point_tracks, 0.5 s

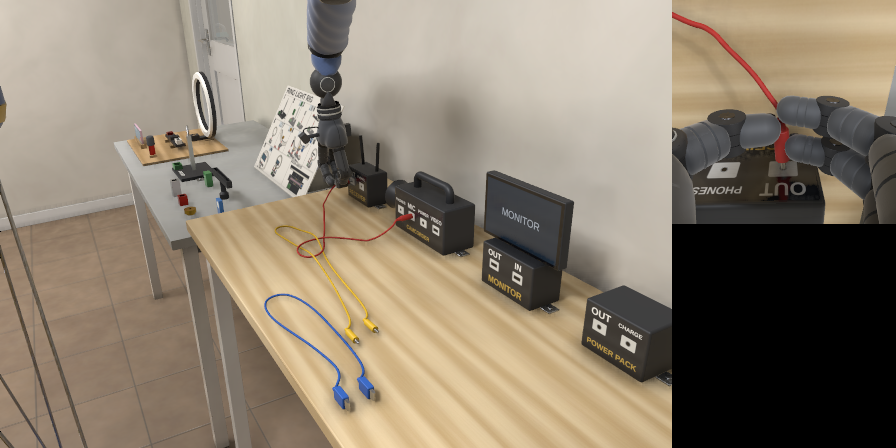R 4 -101 1520, 11 90 41, -35 -35 87, 0, tips 0 -14 159, 15 4 161, -15 12 161. Base. Camera 558, -5 -92 -40
0: (331.5, 138.7, 1.470)
1: (338.0, 184.8, 1.511)
2: (335.3, 182.5, 1.528)
3: (0.000, -0.014, 0.159)
4: (0.015, 0.004, 0.161)
5: (-0.015, 0.012, 0.161)
base: (0.000, 0.000, 0.000)

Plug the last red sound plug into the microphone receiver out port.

0: (334.6, 138.1, 1.473)
1: (341.0, 184.1, 1.514)
2: (338.3, 181.8, 1.531)
3: (0.000, 0.010, 0.142)
4: (0.015, -0.016, 0.147)
5: (-0.015, -0.009, 0.148)
